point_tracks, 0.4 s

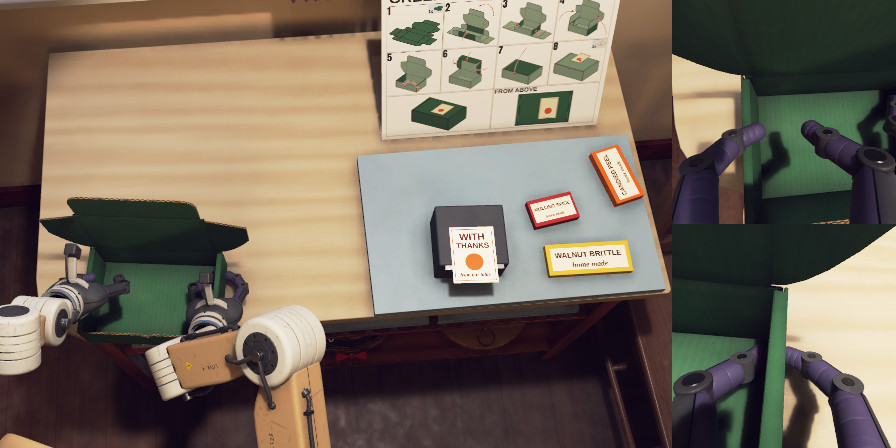R -194 94 1429, 6 -47 88, 100 0 -7, 7, tips 0 -20 145, 0 3 145. L -387 92 1345, 10 -18 98, 99 4 -10, 30, tips 0 23 146, 0 -24 146. Base. Camera 1389, 1 -37 -93
0: (212.4, 314.8, 1.324)
1: (217.9, 276.1, 1.430)
2: (233.0, 276.1, 1.428)
3: (0.000, -0.020, 0.145)
4: (0.000, 0.003, 0.145)
10: (72.3, 297.6, 1.227)
11: (117.1, 279.0, 1.342)
12: (88.1, 277.5, 1.347)
13: (0.000, 0.023, 0.146)
14: (0.000, -0.024, 0.146)
base: (0.000, 0.000, 0.000)

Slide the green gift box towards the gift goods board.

0: (213.9, 317.5, 1.336)
1: (221.4, 277.9, 1.442)
2: (232.4, 277.9, 1.440)
3: (0.000, -0.016, 0.144)
4: (0.000, -0.005, 0.141)
10: (74.3, 308.1, 1.282)
11: (110.4, 273.8, 1.392)
12: (81.5, 272.9, 1.392)
14: (0.000, -0.024, 0.147)
